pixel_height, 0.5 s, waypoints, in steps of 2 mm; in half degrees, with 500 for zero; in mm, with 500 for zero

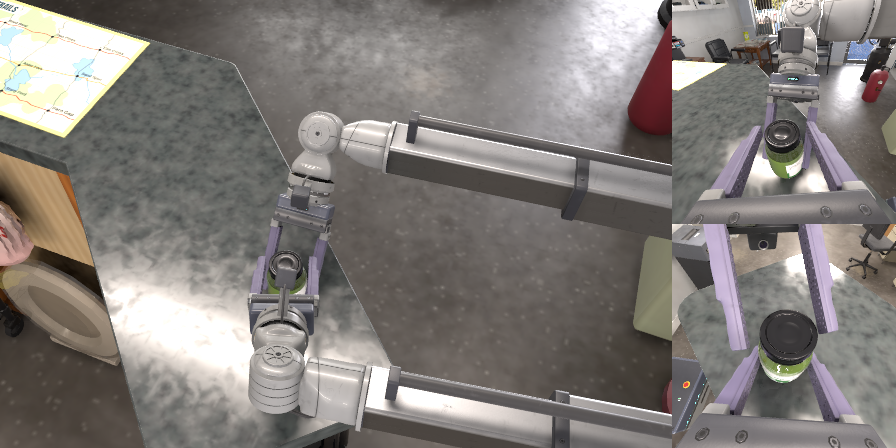R -58 905 539, -21 70 -68, -95 0 30, 58. L -55 837 535, 0 42 91, 100 0 0, 62. Camera 2016, 1 81 59, 100 -2 0

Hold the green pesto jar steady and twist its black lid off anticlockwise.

R287286556500500500492 L287265589499506500460
